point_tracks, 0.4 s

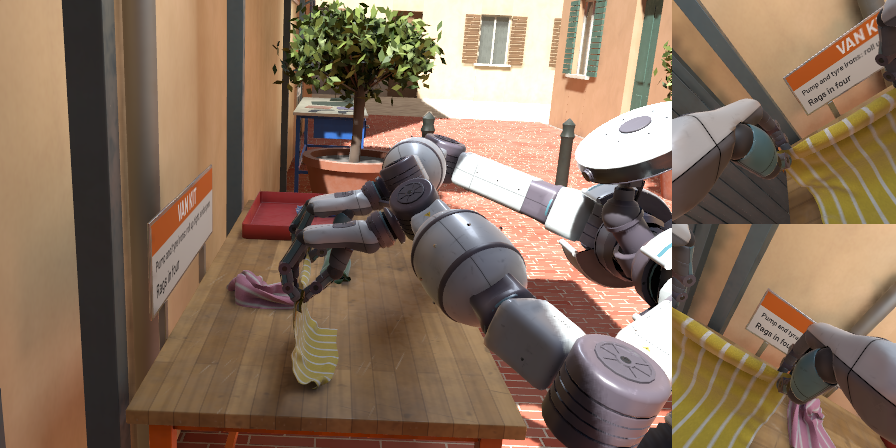R -56 62 1424, -42 88 24, -91 -40 -11, 0, tips 22 52 151, 29 71 154, 6 72 153. L -59 119 1195, -42 88 22, 91 41 10, 0, tips 22 -51 152, 30 -71 154, 6 -69 153. Base. Camera 1459, 4 -97 -26
0: (332.3, 201.9, 1.395)
1: (312.8, 254.1, 1.425)
2: (304.1, 250.3, 1.423)
3: (0.022, 0.052, 0.151)
4: (0.029, 0.071, 0.154)
5: (0.006, 0.072, 0.153)
10: (330.4, 230.7, 1.168)
11: (307.0, 292.5, 1.196)
12: (296.6, 288.0, 1.194)
13: (0.022, -0.051, 0.152)
14: (0.030, -0.071, 0.154)
15: (0.006, -0.069, 0.153)
base: (0.000, 0.000, 0.000)

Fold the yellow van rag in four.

0: (307.1, 215.8, 1.403)
1: (292.1, 268.7, 1.434)
2: (283.2, 265.5, 1.432)
3: (0.023, 0.061, 0.148)
4: (0.029, 0.063, 0.150)
5: (0.006, 0.070, 0.152)
10: (300.4, 247.2, 1.175)
11: (282.4, 309.7, 1.204)
12: (271.8, 305.9, 1.202)
13: (0.023, -0.064, 0.147)
14: (0.029, -0.060, 0.150)
15: (0.006, -0.066, 0.152)
